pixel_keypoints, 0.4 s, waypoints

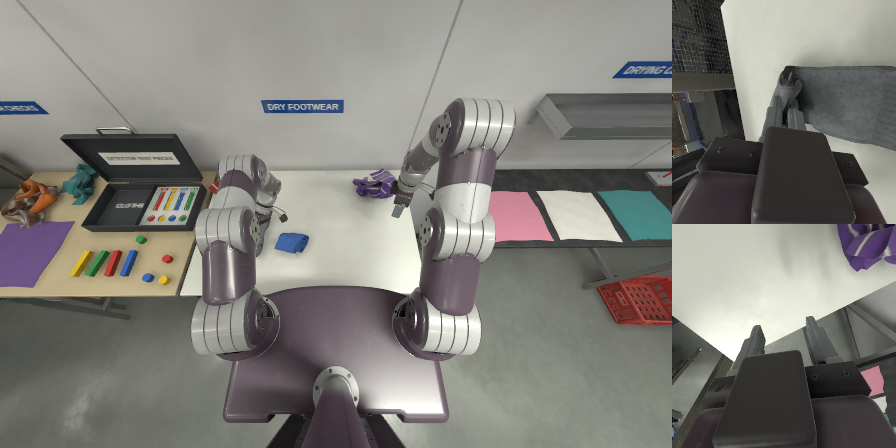R 227 -62 816, 0 49 87, 35 -82 46, 60. L -328 51 875, -42 84 35, 27 -26 93, 11. Base. Head 0 60. Camera 1690, 0 -50 -87

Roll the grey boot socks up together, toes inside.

R570442500558486500563461500 L429476545419516512416517524 B500500500
